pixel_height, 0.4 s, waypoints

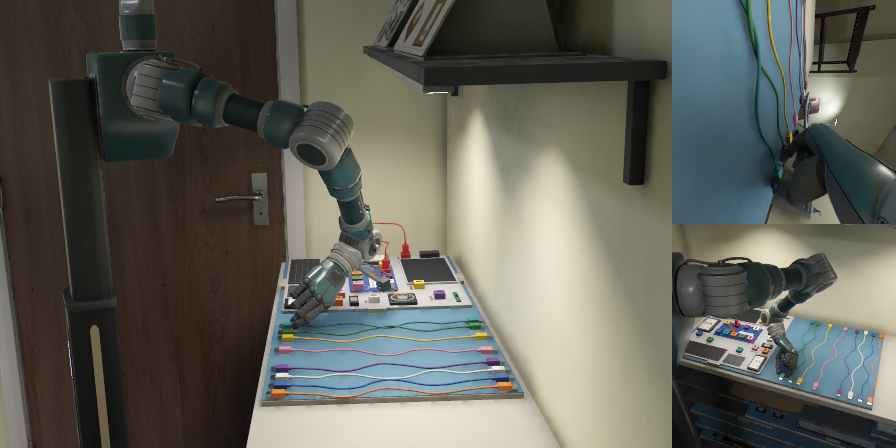R -99 568 1573, -74 67 2, -3 -1 -100, 12, tips 15 28 124, 15 66 125, 6 43 74, -10 41 66, -21 39 60. Camera 593, -1 23 97, 100 3 0

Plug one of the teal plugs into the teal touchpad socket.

R294321025499501499492t500506500i500494500m500500500r500500500l500500499
